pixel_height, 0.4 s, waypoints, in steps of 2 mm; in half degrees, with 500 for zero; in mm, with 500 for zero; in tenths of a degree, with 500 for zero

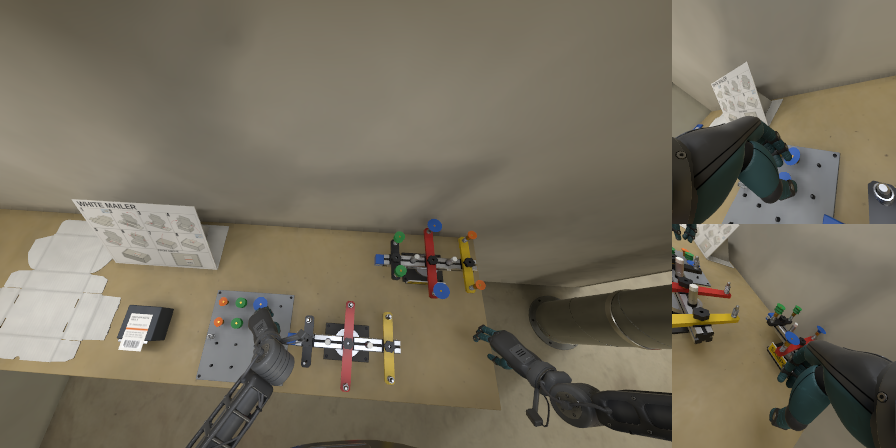R 427 784 -42, 0 100 1, -42 -1 91, 38, tips 15 20 124, 24 73 126, 6 74 125, -10 40 66. L -197 820 26, 0 100 0, 65 0 -76, 27, tips 15 -26 124, 24 -68 126, 6 -68 126, -10 -40 66. Base. Camera 1837, 0 92 40, 100 0 0

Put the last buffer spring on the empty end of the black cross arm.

R485346527500500500499t500500500i500501500m500500500r500500500 L231332483500456501501t500500500i500500500m500500500r500500499 B500500500
